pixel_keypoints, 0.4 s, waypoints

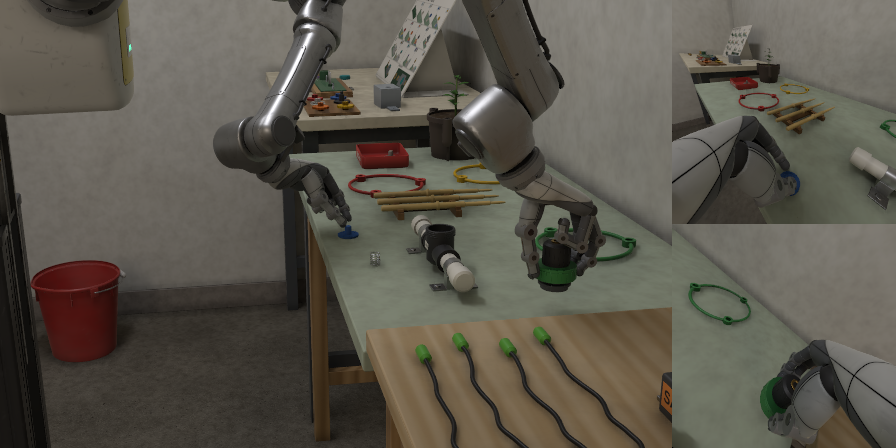R 301 56 1230, 3 95 30, 97 -10 22, 47, tips 13 19 134, 27 82 135, 7 82 135, -11 47 60. L 12 -13 1586, 61 79 6, -29 29 -91, 3, tips 16 -36 134, 17 -64 134, 7 -47 80, -11 -44 71. Camera 500, -2 -95 -30

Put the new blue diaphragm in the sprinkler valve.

R721433500699562501734556499t509553477i496471492m499472490r500499500 L467420502505503500510496503t500502501i500497501m500500501r500500500
